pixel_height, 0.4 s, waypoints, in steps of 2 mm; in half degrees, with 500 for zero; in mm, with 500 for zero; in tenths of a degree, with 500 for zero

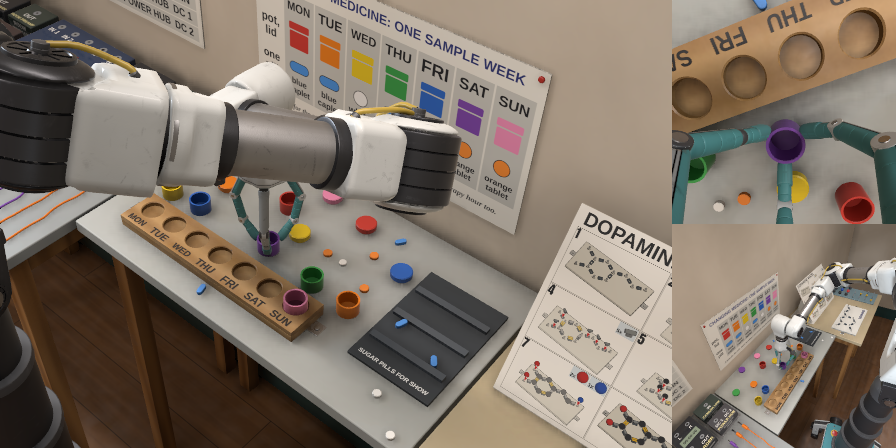R -91 971 997, 0 100 0, 0 0 100, 32, tips 0 -21 199, 20 12 199, -20 12 199. Base. Camera 1805, 2 68 73, 100 -2 0

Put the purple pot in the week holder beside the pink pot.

R267246440500478500485t500516495i480488492m521487492 B500500500
